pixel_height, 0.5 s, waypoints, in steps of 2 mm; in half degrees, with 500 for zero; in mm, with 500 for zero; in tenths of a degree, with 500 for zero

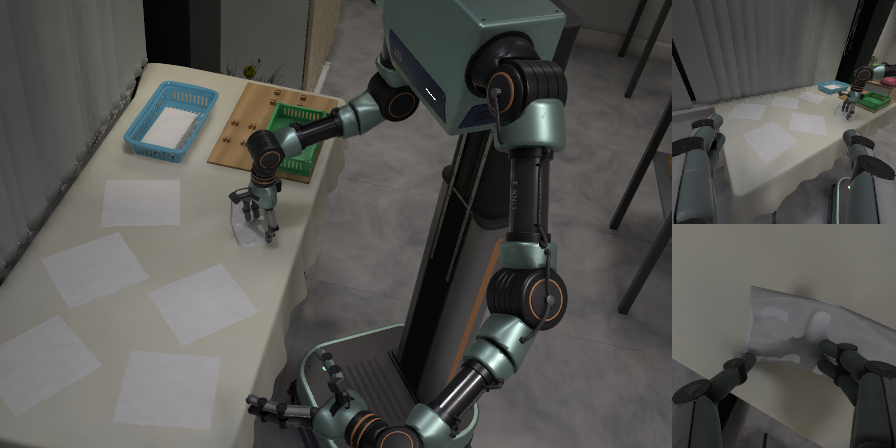R -44 1294 1345, 0 100 0, -53 0 85, 67, tips 0 -39 145, 12 45 146, -12 45 146. L 37 1037 726, -70 23 68, 70 -1 72, 126, tips 0 75 145, 12 -74 147, -12 -74 147. Base. Camera 2064, 7 68 73, 99 -11 0

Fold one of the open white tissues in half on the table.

R260217398500494500470t500515500i500482501m500482501 L290379513500500500500 B500500500
